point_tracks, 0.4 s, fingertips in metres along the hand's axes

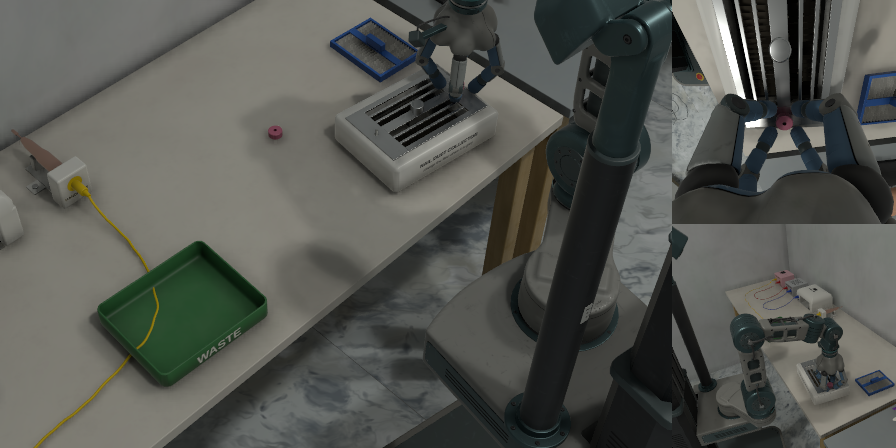R 198 -232 1809, -1 66 75, 17 -74 65, 34, tips 0 -26 157, 27 0 157, 0 27 157, -27 0 157. Camera 1290, 1 -66 -75
0: (463.8, 22.6, 1.719)
1: (454.9, 91.9, 1.792)
2: (458.2, 70.2, 1.827)
3 thumb: (0.000, -0.026, 0.157)
4 index: (0.027, 0.000, 0.157)
5 middle: (0.000, 0.027, 0.157)
6 ring: (-0.027, 0.000, 0.157)

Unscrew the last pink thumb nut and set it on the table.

0: (464.4, 22.6, 1.719)
1: (443.1, 86.2, 1.801)
2: (471.1, 75.7, 1.818)
3 thumb: (0.000, -0.027, 0.157)
6 ring: (-0.026, 0.000, 0.157)
